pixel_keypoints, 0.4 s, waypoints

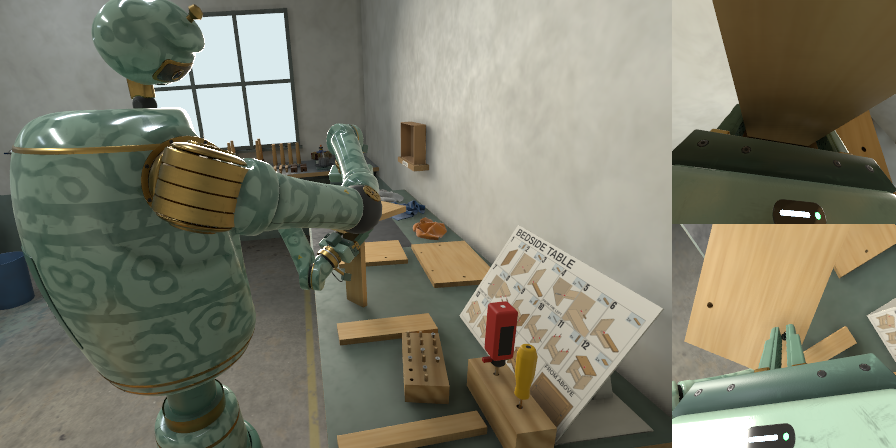R 59 -57 1074, 18 73 66, 96 3 -29, 8. L 68 5 1125, 64 -67 38, -65 -20 73, 76. Base. Camera 1443, -7 -94 -32

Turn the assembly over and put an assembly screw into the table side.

R513422502516472501522473504 L496543501512497497531506504 B500500500
